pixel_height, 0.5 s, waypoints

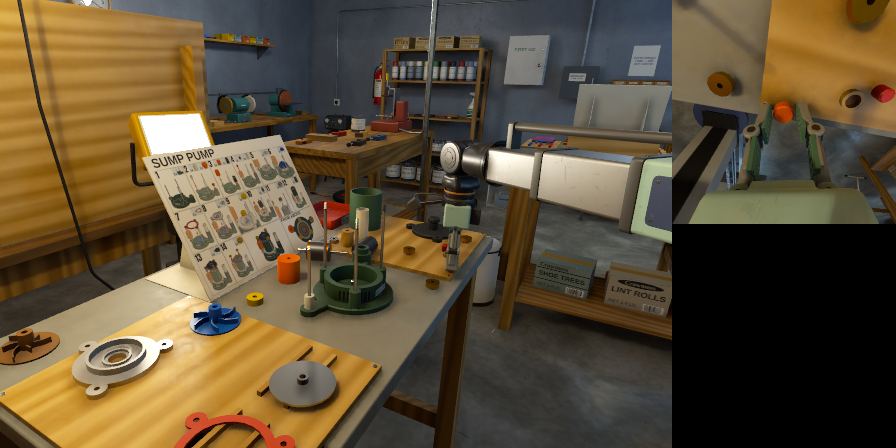R 261 379 881, 0 100 0, 28 0 96, 31. Base. Camera 406, 1 32 95, 100 -2 0

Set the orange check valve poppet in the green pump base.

R448249051500500500469 B500500500
